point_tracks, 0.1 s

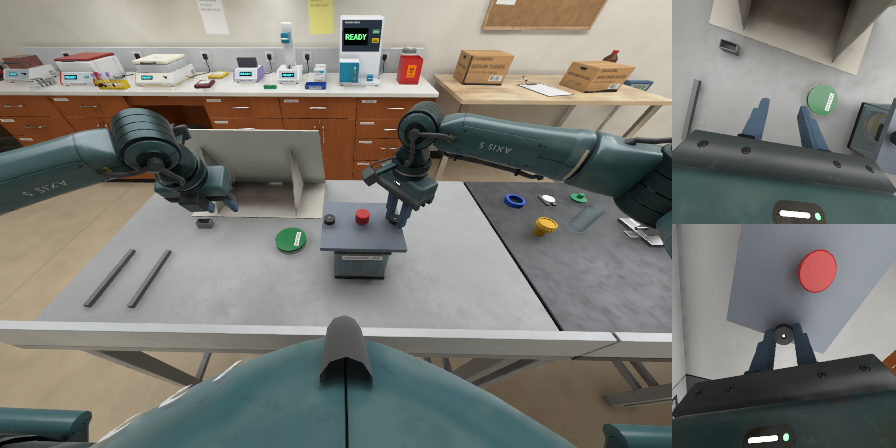R 137 -13 512, -1 70 71, -56 -59 58, 25. L -247 -38 485, -2 32 95, 100 -4 4, 40. Base. Camera 498, 0 -70 -71
0: (407.2, 171.8, 0.426)
1: (402.1, 223.0, 0.499)
2: (388.0, 211.6, 0.525)
10: (188.0, 176.5, 0.372)
11: (235.3, 204.8, 0.487)
12: (207.0, 205.8, 0.484)
base: (0.000, 0.000, 0.000)

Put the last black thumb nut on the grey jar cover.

0: (406.4, 171.2, 0.428)
1: (396.5, 222.2, 0.501)
2: (392.0, 211.6, 0.525)
10: (188.0, 176.6, 0.372)
11: (235.3, 204.8, 0.487)
12: (207.0, 205.8, 0.485)
